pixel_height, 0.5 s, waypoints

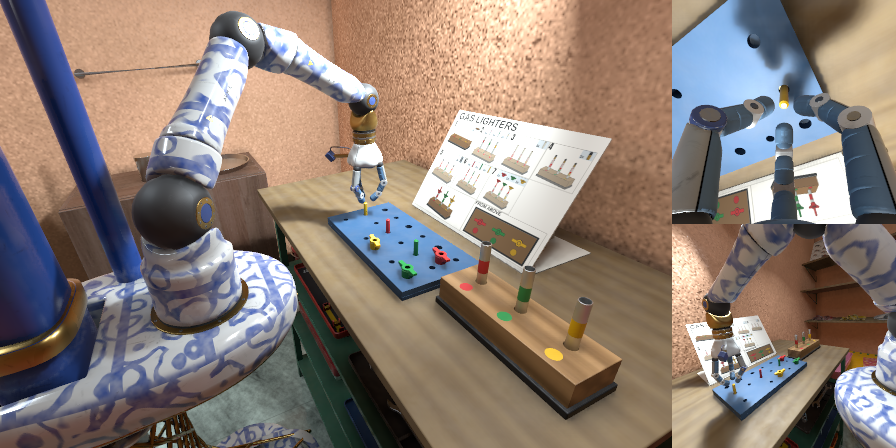R 57 376 899, 0 100 0, 59 0 81, 22, tips 0 -19 146, 16 9 146, -16 10 146. Base. Camera 456, -3 45 89, 100 6 0

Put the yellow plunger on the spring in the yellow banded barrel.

R365205049500500500490t500504500i495497501m504498500 B500500500
